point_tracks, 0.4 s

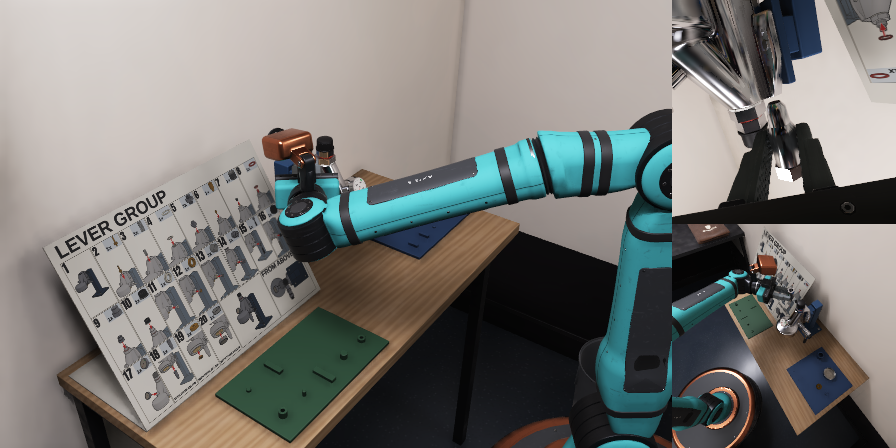R -56 -109 1307, -6 -53 85, -100 4 -5, 23. Base. Camera 906, -1 -84 -55
0: (306.5, 196.8, 1.206)
1: (316.4, 164.7, 1.308)
2: (293.6, 165.4, 1.306)
base: (0.000, 0.000, 0.000)

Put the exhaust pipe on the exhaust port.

0: (306.9, 259.0, 1.259)
1: (311.1, 226.7, 1.364)
2: (301.0, 228.1, 1.365)
